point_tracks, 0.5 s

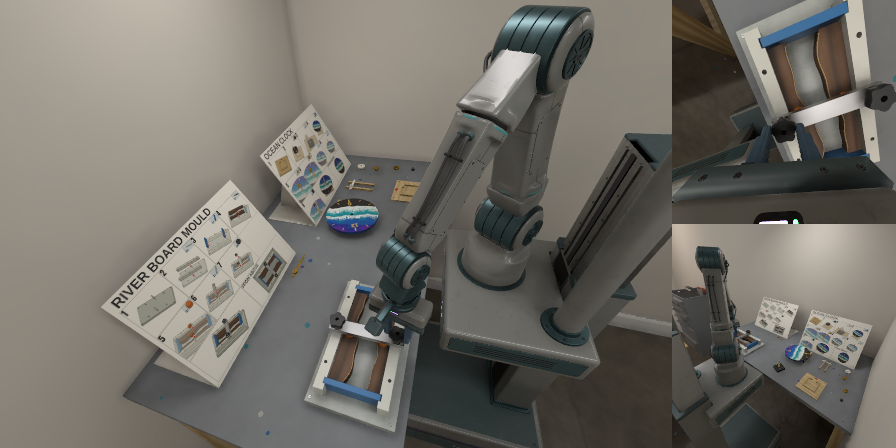R 131 229 642, 9 75 66, -83 -30 47, 34. Base. Camera 704, -9 -74 -66
0: (399.4, 297.8, 0.563)
1: (408.9, 337.3, 0.629)
2: (385.2, 325.2, 0.654)
base: (0.000, 0.000, 0.000)

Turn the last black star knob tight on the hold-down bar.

0: (399.3, 298.7, 0.562)
1: (411.4, 339.0, 0.626)
2: (382.6, 325.2, 0.655)
